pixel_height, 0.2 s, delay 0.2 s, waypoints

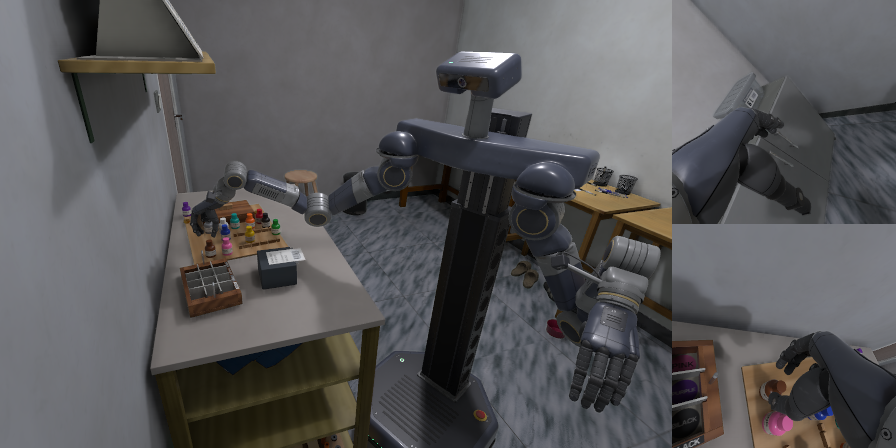R -412 566 1071, -1 100 -1, -97 -1 25, 32, tips 15 23 124, 24 71 125, 7 70 125, -10 40 66, -21 39 60. L 443 508 453, -12 98 -16, 58 20 79, 96, tips 15 12 123, 21 -106 124, 4 -106 125, -13 -107 122, -28 -104 102. Base. Camera 680, 1 44 90, 100 -3 0

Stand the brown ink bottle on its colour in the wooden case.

R207232096501475498500t500500500i500500500m500500500r500500499l500500500 L580378172 B500499500
